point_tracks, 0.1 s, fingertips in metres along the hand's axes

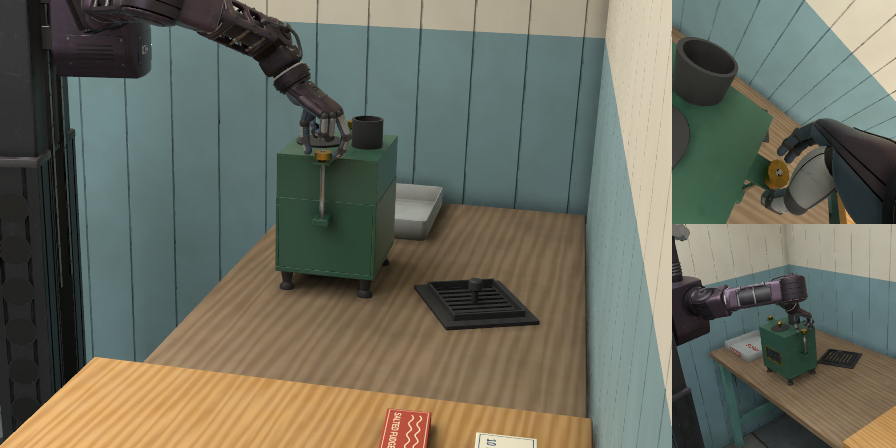R -22 -126 1755, -3 95 30, 93 14 -34, 40, tips 12 13 105, 20 66 105, 5 66 105, -8 34 56, -18 33 51. Base. Camera 683, 3 -95 -30
0: (324.0, 77.7, 1.719)
1: (305.7, 146.5, 1.765)
2: (338.8, 150.6, 1.745)
3 thumb: (0.012, 0.013, 0.105)
4 index: (0.020, 0.066, 0.105)
5 middle: (0.005, 0.066, 0.105)
6 ring: (-0.008, 0.034, 0.056)
7 little: (-0.018, 0.033, 0.051)
base: (0.000, 0.000, 0.000)

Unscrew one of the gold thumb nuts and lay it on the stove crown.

0: (323.9, 80.7, 1.719)
1: (305.6, 149.4, 1.765)
2: (338.8, 153.4, 1.745)
4 index: (0.020, 0.065, 0.106)
